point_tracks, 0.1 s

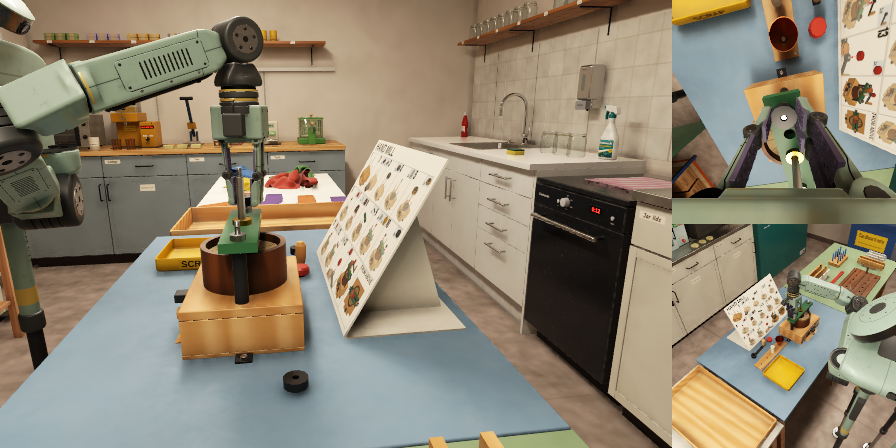R -157 -52 788, 1 97 25, 100 1 -8, 29. Base. Camera 337, -1 -97 -25
0: (239.5, 121.6, 0.759)
1: (229.9, 192.9, 0.790)
2: (257.7, 193.1, 0.787)
base: (0.000, 0.000, 0.000)

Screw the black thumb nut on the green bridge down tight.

0: (239.4, 121.5, 0.759)
1: (234.9, 191.7, 0.800)
2: (252.9, 194.0, 0.777)
